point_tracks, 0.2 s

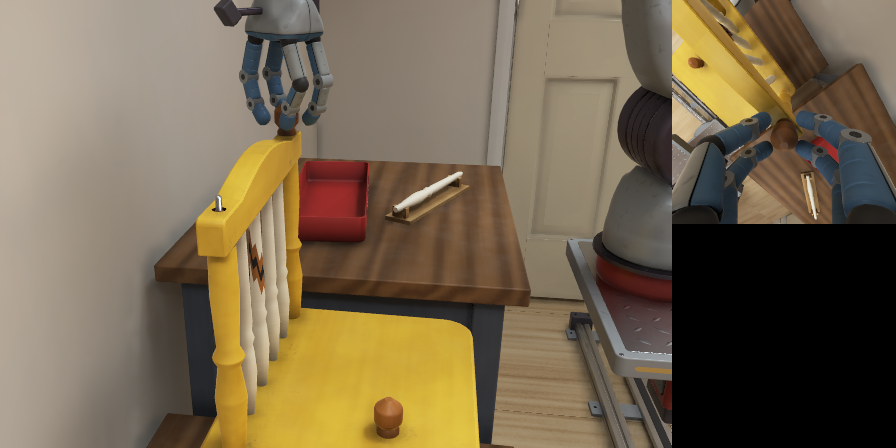R -61 -136 851, 0 94 35, -70 -25 67, 25, tips 18 -21 147, 18 21 147, -18 20 147, -18 -21 146. Base. Camera 1191, 0 -93 -36
0: (282.0, 10.1, 0.808)
1: (297.4, 114.8, 0.836)
2: (273.2, 109.5, 0.866)
3: (0.018, -0.021, 0.147)
4: (0.018, 0.021, 0.147)
5: (-0.018, 0.020, 0.147)
6: (-0.018, -0.021, 0.146)
base: (0.000, 0.000, 0.000)

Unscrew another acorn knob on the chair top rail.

0: (282.3, 10.0, 0.808)
1: (288.4, 115.3, 0.833)
2: (282.1, 108.7, 0.869)
3: (0.018, -0.017, 0.147)
4: (0.018, 0.017, 0.147)
5: (-0.018, 0.017, 0.147)
6: (-0.018, -0.018, 0.146)
